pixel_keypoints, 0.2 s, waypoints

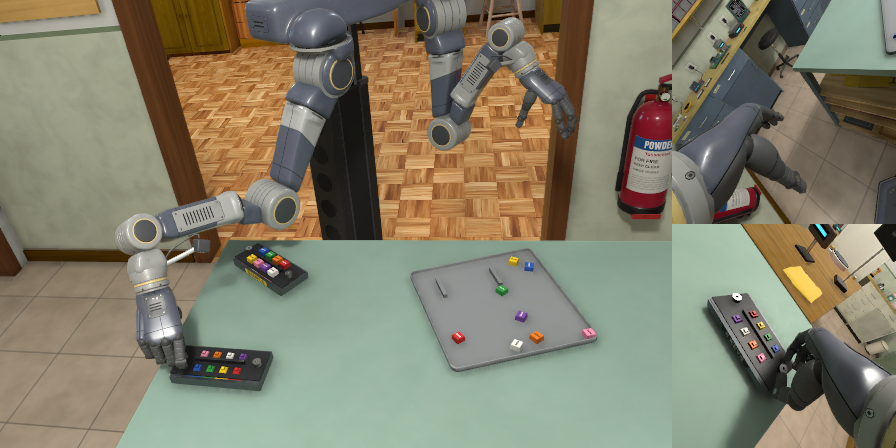R -278 243 1045, 12 82 55, 28 51 -82, 10, tips 17 29 106, 18 64 107, 6 44 74, -10 40 66, -21 39 59. L 494 -230 1381, 12 82 56, -72 -31 62, 96, tips 15 12 123, 21 -106 124, 4 -106 125, -13 -107 122, -28 -104 102. Base. Camera 775, -12 -82 -55

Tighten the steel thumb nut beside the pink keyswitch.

R328626501345692498349705504t500500500i500500500m500500499r500500500l500500500 L707284500 B500500500
